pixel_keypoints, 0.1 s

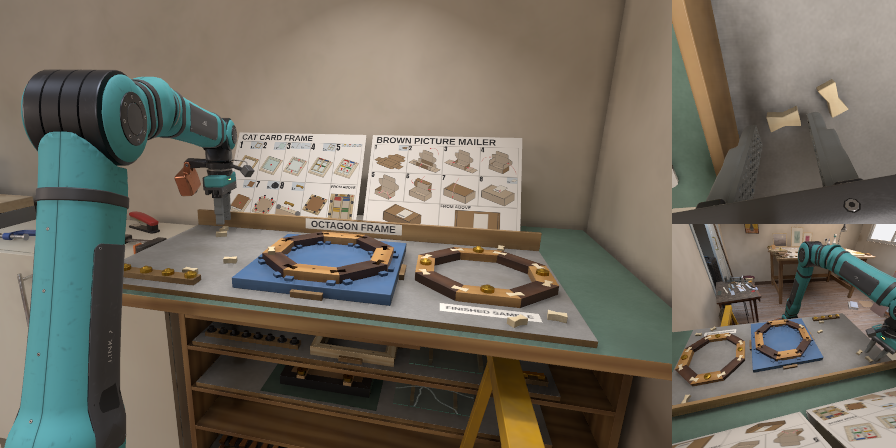R -308 -17 1147, 0 97 26, -10 26 -96, 39. Base. Camera 338, 1 -96 -26

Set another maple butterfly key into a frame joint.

R384433502391493503383502503 B500500500
